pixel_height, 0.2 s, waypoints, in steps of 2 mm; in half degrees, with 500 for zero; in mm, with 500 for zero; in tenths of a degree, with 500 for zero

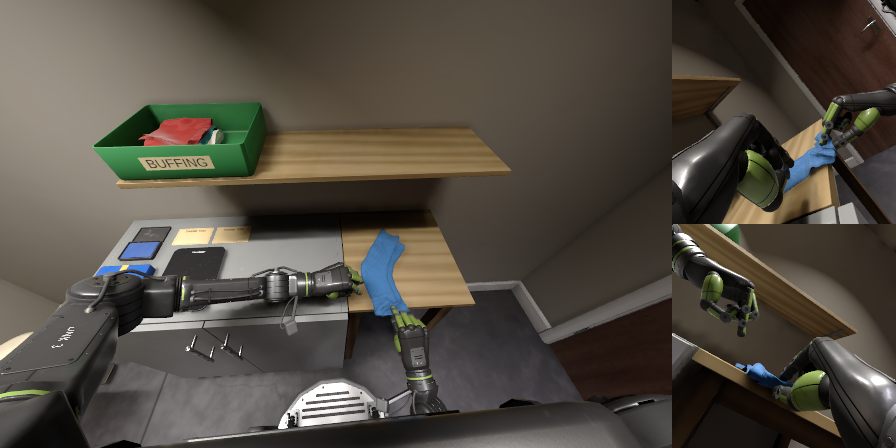R 161 634 232, -16 38 91, -1 -92 38, 0, tips 15 41 125, 15 59 127, 7 44 66, -10 40 59, -21 40 53. L 62 583 274, 68 73 12, -72 69 -11, 0, tips 21 -44 80, 18 -46 124, 6 -43 74, -10 -40 66, -22 -38 60. Base. Camera 1441, 0 74 67, 100 0 0

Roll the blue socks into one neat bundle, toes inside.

R393312407493500499501t501514495i503483494m500500497r500501498l500500499 L358290429t500499501i500499501m500500500r500500500l500500500 B500500500
